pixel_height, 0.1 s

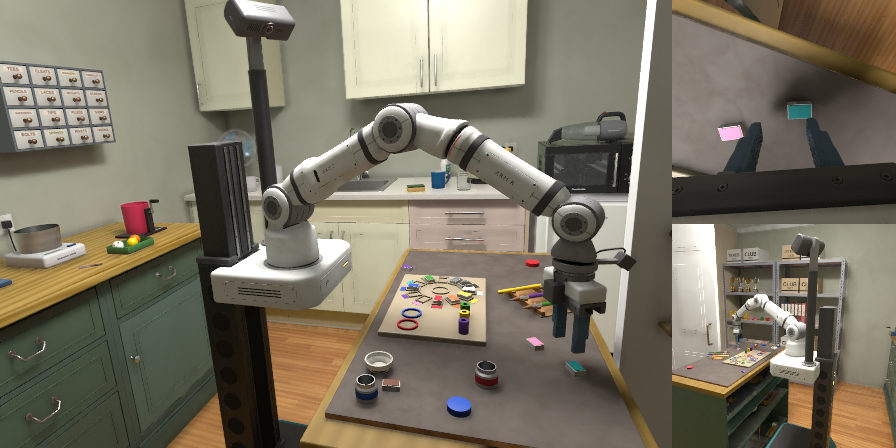R 395 418 709, -1 100 1, 9 1 -100, 46. Base. Camera 486, -2 24 97, 100 7 0

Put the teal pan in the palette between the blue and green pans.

R575348056499504500500
